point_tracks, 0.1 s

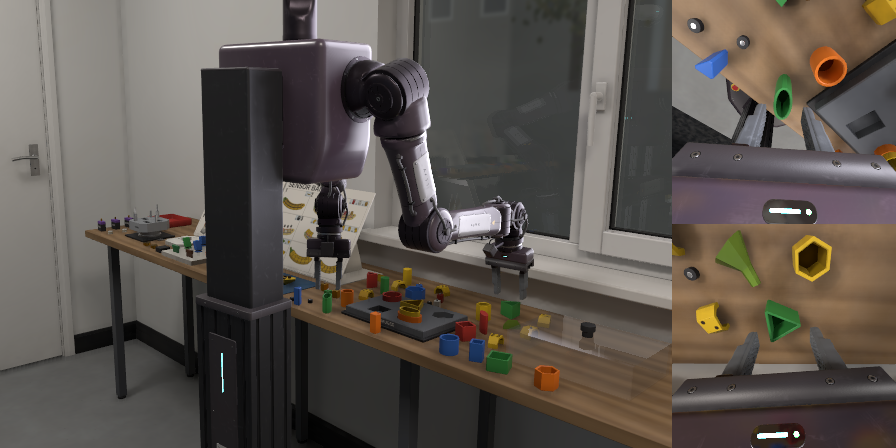R 447 173 1703, 10 94 31, -76 -13 64, 60. L -21 159 1733, -2 100 1, 99 2 -10, 41. Base. Camera 556, 1 -98 -19
0: (508.1, 246.9, 1.665)
1: (523.7, 293.6, 1.677)
2: (494.8, 287.5, 1.728)
10: (328.1, 238.0, 1.732)
11: (338.7, 284.3, 1.730)
12: (315.4, 283.5, 1.736)
base: (0.000, 0.000, 0.000)

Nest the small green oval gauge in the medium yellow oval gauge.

0: (507.7, 249.0, 1.665)
1: (523.4, 295.5, 1.678)
2: (494.4, 289.4, 1.728)
10: (328.2, 239.4, 1.731)
11: (338.5, 285.8, 1.730)
12: (315.1, 284.8, 1.736)
